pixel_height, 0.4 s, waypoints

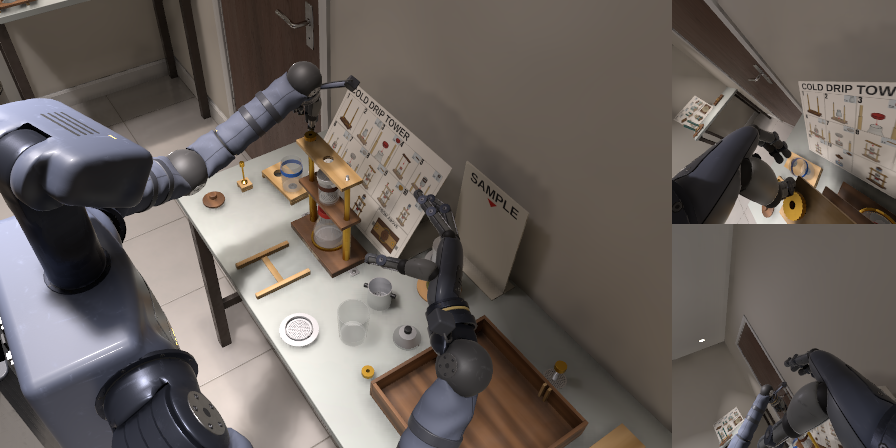R 89 681 630, -70 6 71, 63 -43 65, 96, tips 15 -12 123, 21 106 124, 4 106 125, -13 107 122, -28 104 102. L -58 945 1215, -1 100 0, 6 0 -100, 27, tips 13 -30 124, 24 -72 125, 6 -72 125, -10 -41 66, -21 -39 59. Base. Camera 1251, 0 73 68, 100 0 0

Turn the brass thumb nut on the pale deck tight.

R397228571500500500500 L313131306500500500506t505507501i500500500m500500500r500500500l501500499 B500500499
